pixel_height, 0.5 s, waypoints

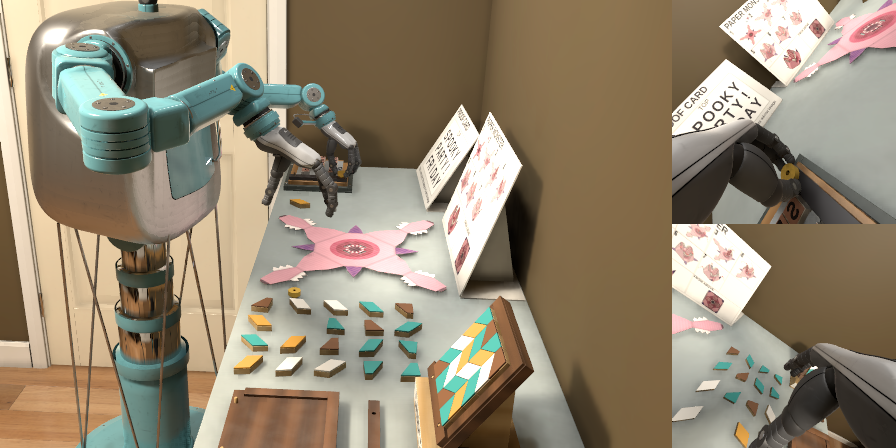R -53 476 1251, 0 100 0, 96 0 -28, 96, tips 15 -12 123, 21 106 124, 4 106 125. L 33 679 2045, 0 100 0, -92 0 39, 20, tips 14 -29 124, 24 -63 125, 6 -65 126. Base. Camera 733, 1 38 93, 100 -3 0

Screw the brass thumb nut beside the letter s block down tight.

R298202257t500500500i500500500 L341171053500414501507t501502500i500495500m500497500 B500500500
